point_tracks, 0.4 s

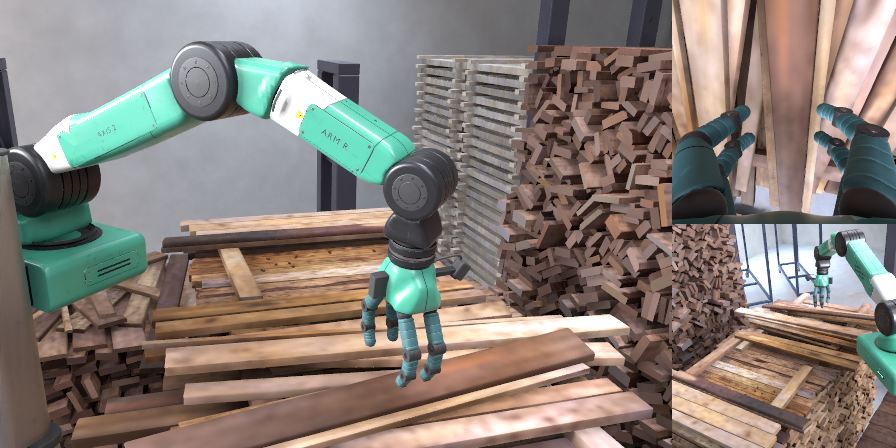R 84 178 798, -7 90 43, 41 41 -81, 74, tips 18 -45 147, 18 45 146, -18 45 146, -18 -45 146. Camera 542, 2 -95 -31
0: (407.0, 277.7, 0.746)
1: (380.4, 333.7, 0.836)
2: (414.3, 374.6, 0.759)
3: (0.018, -0.045, 0.147)
4: (0.018, 0.045, 0.146)
5: (-0.018, 0.045, 0.146)
6: (-0.018, -0.045, 0.146)

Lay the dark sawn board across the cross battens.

0: (405.7, 304.7, 0.758)
1: (379.6, 357.0, 0.848)
2: (412.9, 399.8, 0.771)
